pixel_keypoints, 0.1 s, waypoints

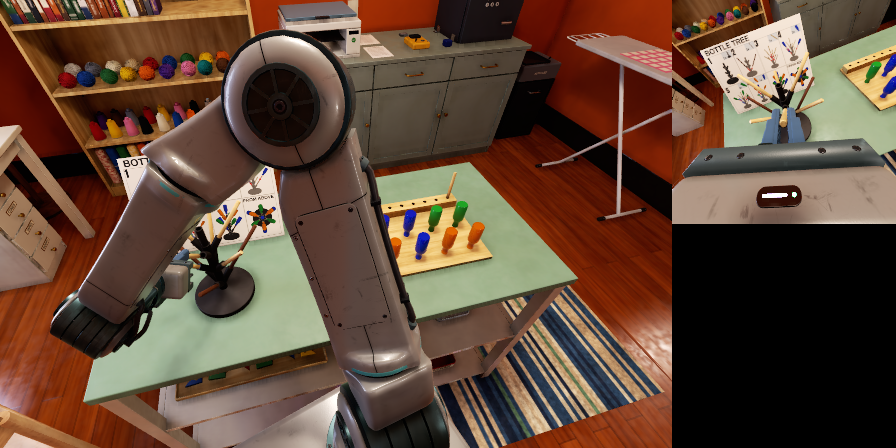R -293 59 611, -3 -25 97, 99 10 6, 9. Base. Head -28 46. Camera 789, -1 -70 -71

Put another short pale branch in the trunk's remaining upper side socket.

R316585535340544528352545528 B500500500 E502500
